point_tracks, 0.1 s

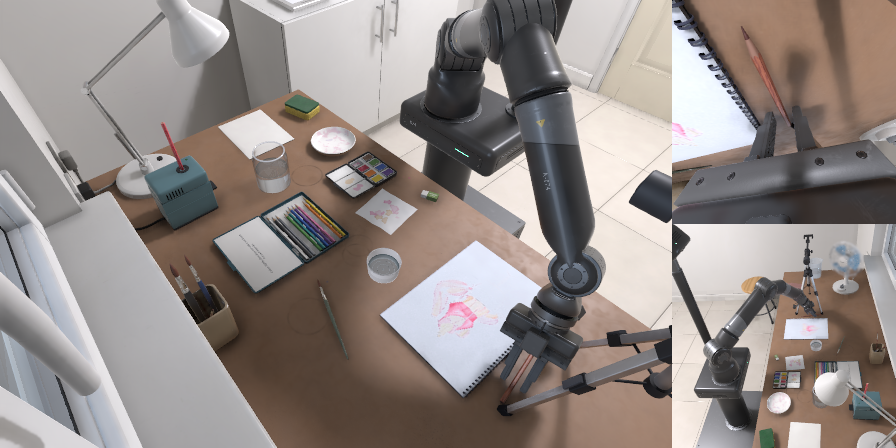R 315 270 739, -26 89 37, 73 43 -53, 25. Camera 754, -3 -67 -74
0: (546.1, 322.1, 0.694)
1: (503.3, 369.3, 0.751)
2: (528.1, 385.5, 0.727)

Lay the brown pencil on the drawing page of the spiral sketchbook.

0: (545.8, 322.6, 0.695)
1: (510.2, 374.5, 0.744)
2: (521.3, 381.7, 0.734)
